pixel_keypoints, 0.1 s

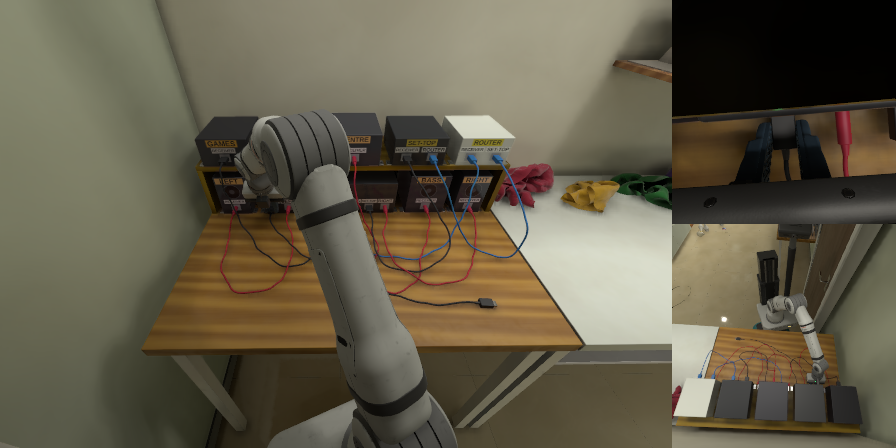R -205 -50 883, -1 45 89, 100 -1 1, 20. Base. Head -21 41. Camera 1359, 0 -76 -66

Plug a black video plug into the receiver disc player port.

R426443502426475502443475502
